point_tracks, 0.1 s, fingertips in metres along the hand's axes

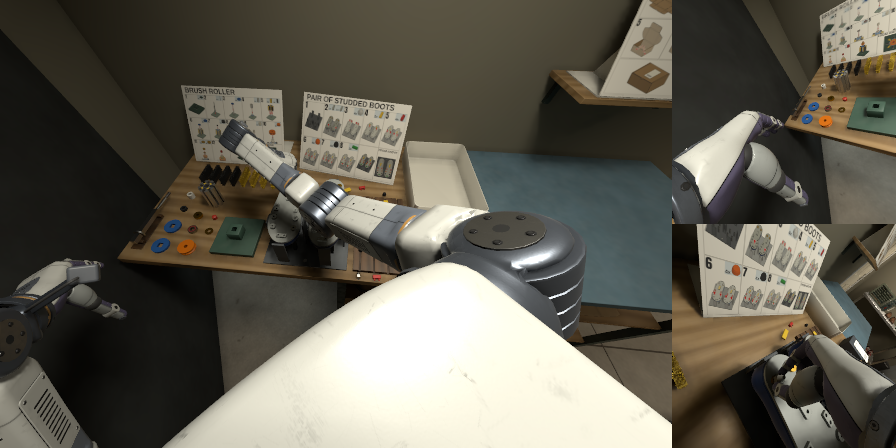R -167 -155 776, 0 59 81, 92 -33 23, 4, tips 15 33 124, 16 58 125, 7 45 63, -10 42 56, -22 42 51. L -437 125 425, -5 41 91, 69 67 -27, 96, tips 15 12 123, 21 -106 124, 4 -106 125, -13 -107 122, -28 -104 102. Base. Head -40 54. Camera 671, 0 -58 -81
0: (279.9, 148.7, 0.679)
1: (283.6, 179.3, 0.773)
2: (290.2, 177.4, 0.779)
3 thumb: (0.015, 0.033, 0.124)
4 index: (0.016, 0.058, 0.125)
5 middle: (0.007, 0.045, 0.063)
6 ring: (-0.010, 0.042, 0.056)
7 little: (-0.022, 0.042, 0.051)
10: (28.8, 277.2, 0.315)
11: (118.0, 312.9, 0.409)
12: (92.6, 266.8, 0.440)
13 thumb: (0.015, 0.012, 0.123)
14 index: (0.021, -0.106, 0.124)
15 middle: (0.004, -0.106, 0.125)
16 ring: (-0.013, -0.107, 0.122)
17 little: (-0.028, -0.104, 0.102)
base: (0.000, 0.000, 0.000)
head: (-0.689, 0.948)

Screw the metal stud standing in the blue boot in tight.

0: (279.5, 148.4, 0.678)
1: (283.8, 178.9, 0.773)
2: (289.4, 177.3, 0.777)
3 thumb: (0.017, 0.044, 0.121)
4 index: (0.017, 0.048, 0.122)
5 middle: (0.007, 0.045, 0.062)
